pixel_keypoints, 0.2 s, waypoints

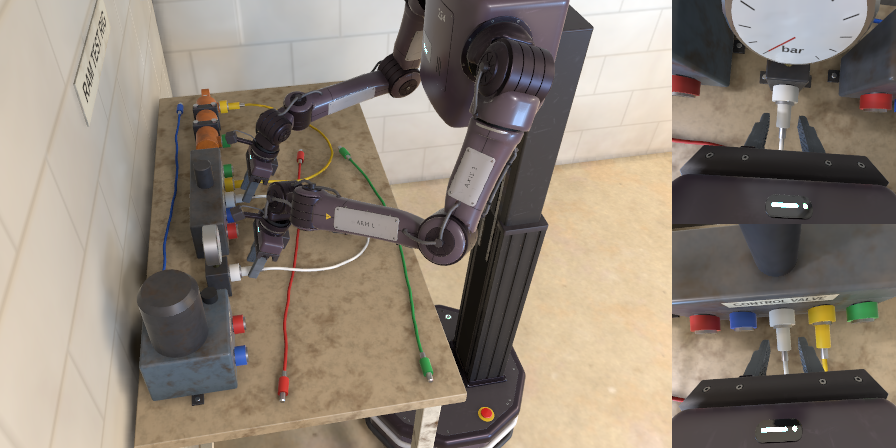R -230 -83 1591, -40 72 57, -18 -67 72, 40. L -188 93 1405, -41 72 57, -17 -67 72, 40. Base. Camera 1088, -1 -73 -68

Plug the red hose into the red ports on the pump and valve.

R432378491417445491415423492 L441489486421534486423562486 B500500500
